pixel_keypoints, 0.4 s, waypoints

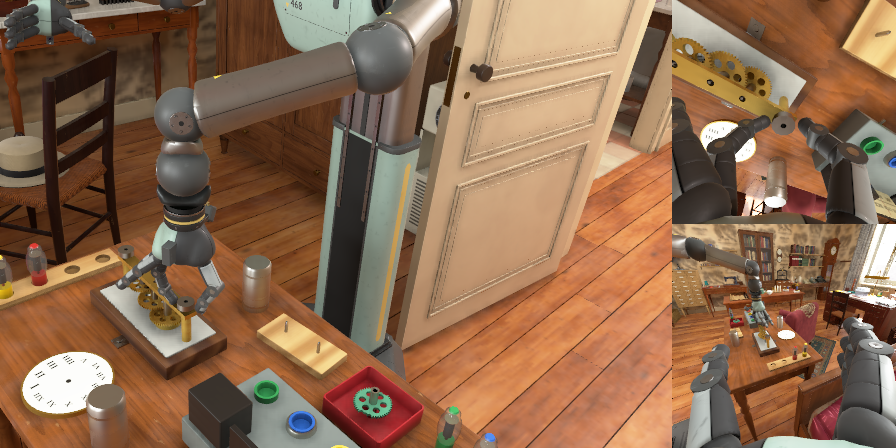R -577 -379 1332, 34 58 -74, -92 3 -39, 126, tips 0 -75 145, 23 74 147, 0 74 147, -23 74 147. L -238 120 1049, -10 85 52, 94 26 -23, 32, tips 0 26 145, 23 -103 129, 0 -24 147, -23 -102 129. Base. Camera 791, 10 -85 -52

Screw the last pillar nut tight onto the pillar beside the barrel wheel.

R214188500254223500176215500 L349517500365605518336616484t500500500i500500500m500500500r500500500 B500500500
